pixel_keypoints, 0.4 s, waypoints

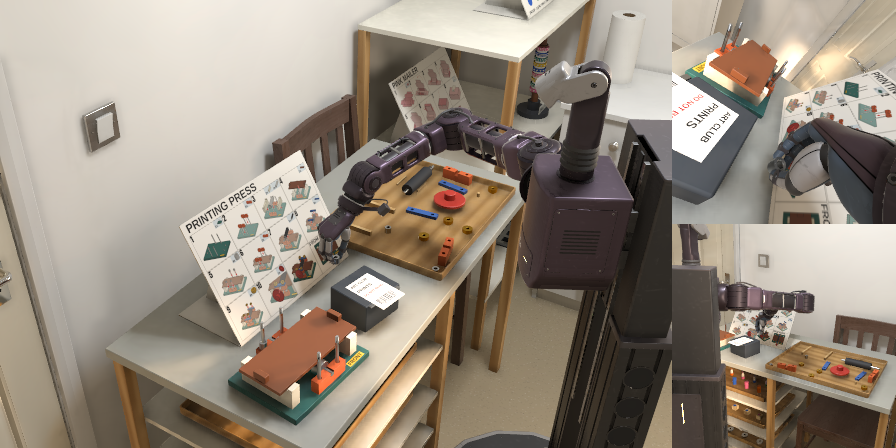R -1 77 1803, 0 84 54, -80 32 -50, 9, tips 13 28 104, 20 51 105, 5 49 104, -9 36 47, -18 35 43. Base. Camera 1153, 0 -84 -55

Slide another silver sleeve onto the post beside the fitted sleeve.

R476502447479567448473571450t503512496i499492497m500497499r500499500l501499501 B500500500
